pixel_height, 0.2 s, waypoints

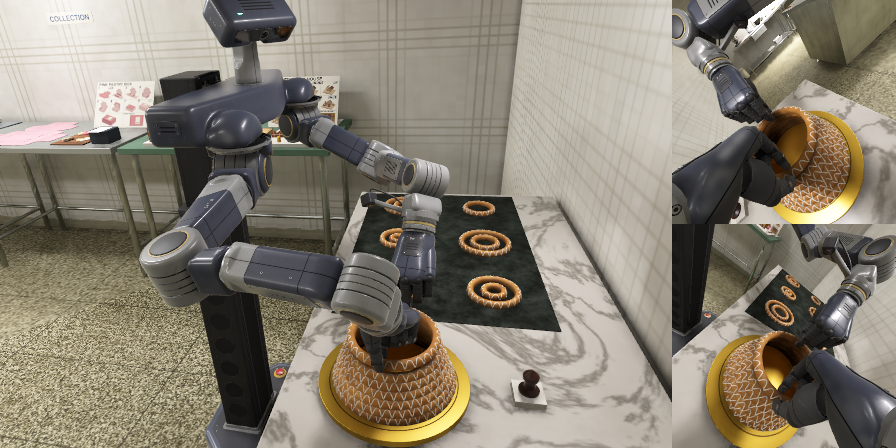R 44 498 544, 0 100 0, 35 0 94, 2, tips 15 35 125, 16 59 126, 7 45 66, -10 42 58, -22 40 53. L 96 498 679, 0 100 0, 34 0 94, 2, tips 15 -34 124, 16 -58 126, 6 -44 66, -10 -42 58, -21 -41 53. Base. Camera 617, -2 43 90, 100 5 0

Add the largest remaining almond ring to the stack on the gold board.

R380361112500499500498t499506498i502490497m500500500r500500500l500500500 L402308112500500500498t501495499i501508497m500500500r500501501l500500500 B500500500
